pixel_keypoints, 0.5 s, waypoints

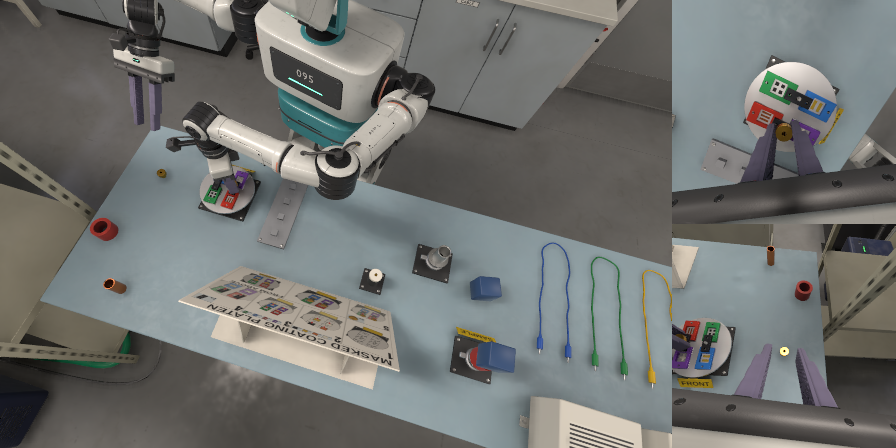R -487 -262 879, -24 81 53, -93 -35 11, 38. L -287 -110 943, -4 40 92, -30 -88 37, 24. Base. Camera 910, 4 -40 -92

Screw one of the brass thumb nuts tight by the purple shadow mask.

R309275500 L385402497399435492394443501 B500500500
